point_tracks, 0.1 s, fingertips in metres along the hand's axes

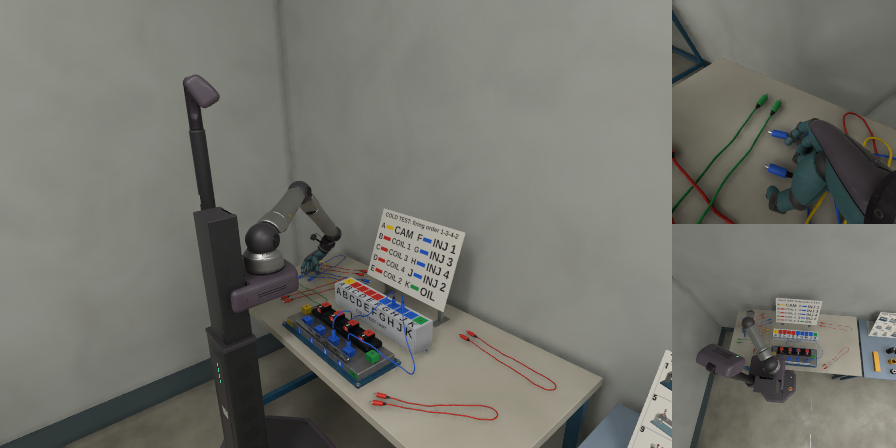R -130 250 2007, -13 97 -22, -72 6 69, 44, tips 14 6 121, 15 86 121, 6 44 74, -10 40 66, -21 39 60. Base. Camera 903, -4 -95 -32
0: (311.7, 250.3, 2.033)
1: (312.7, 274.8, 1.985)
2: (303.7, 274.5, 2.029)
3 thumb: (0.014, 0.006, 0.121)
4 index: (0.015, 0.086, 0.121)
5 middle: (0.006, 0.044, 0.074)
6 ring: (-0.010, 0.040, 0.066)
7 little: (-0.021, 0.039, 0.060)
base: (0.000, 0.000, 0.000)

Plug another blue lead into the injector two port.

0: (312.0, 250.2, 2.031)
1: (311.7, 274.7, 1.989)
2: (305.2, 274.4, 2.022)
3 thumb: (0.016, 0.019, 0.107)
4 index: (0.016, 0.076, 0.107)
5 middle: (0.006, 0.044, 0.073)
6 ring: (-0.010, 0.040, 0.065)
